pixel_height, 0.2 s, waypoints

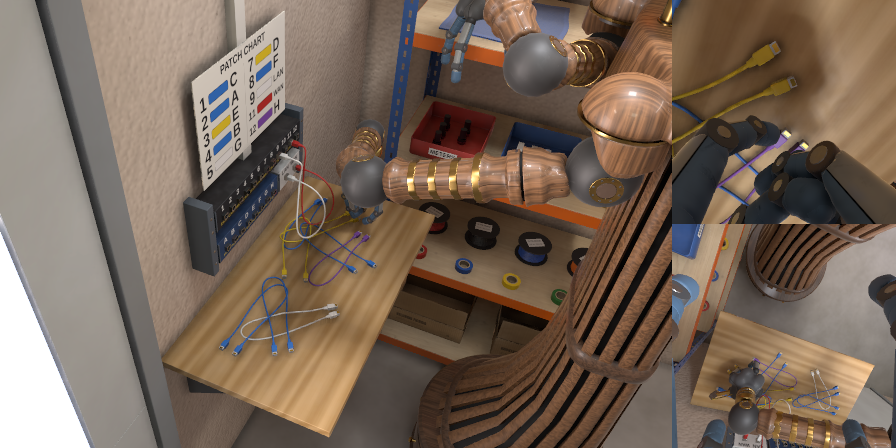R 384 662 1341, 13 97 -21, -71 -5 -70, 195, tips 0 -110 179, 109 0 179, 0 109 179, -109 0 179. L 135 1193 1390, -2 100 -3, 63 4 78, 0, tips 0 -21 148, 20 0 179, 0 24 105, -20 0 178. Base. Camera 1254, 3 66 75, 100 -5 0

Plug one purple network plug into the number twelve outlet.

R483063592t500500500i500500500m500500500r500500500 L355215058501500501500t500495492i500500500m500501506r499500500 B500500500
